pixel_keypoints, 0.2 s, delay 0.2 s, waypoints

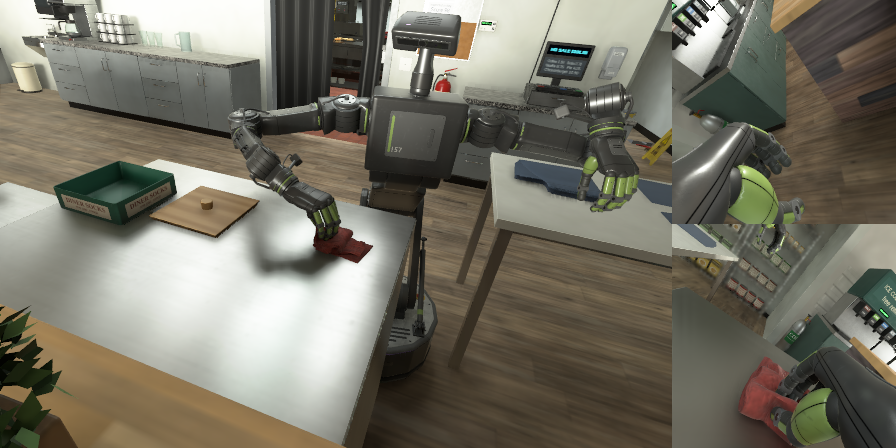R -19 18 854, 28 89 36, 85 -6 -52, 5, tips 15 38 123, 20 58 125, 3 58 125, -13 54 122, -28 54 109. L 568 -52 787, -6 85 52, -3 -52 85, 36, tips 15 -21 125, 21 -73 125, 4 -72 125, -12 -73 121, -28 -75 109. Base. Camera 491, 7 -85 -52

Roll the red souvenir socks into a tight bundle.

R487435478490504492495505498t503520493i500486495m501493498r500497499l500500500 L777388498742455502761475495t500500500i500499500m500500500r500500500l500500500 B500500501
